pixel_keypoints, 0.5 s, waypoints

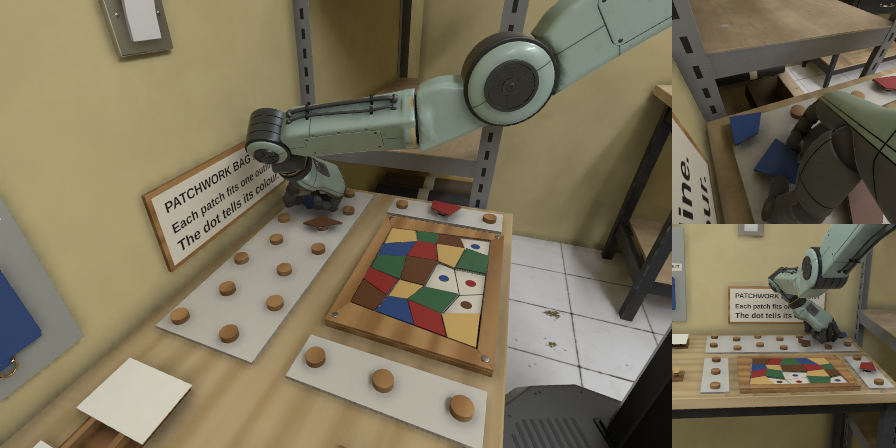R -56 -47 810, -25 54 80, 92 -13 37, 25, tips 22 26 129, 22 87 130, 8 53 90, -13 48 80. Base. Camera 384, -4 -85 -53

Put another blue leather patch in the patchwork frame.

R487415500467469502483466498t501506499i501493499m500500497r500500497 B500500500
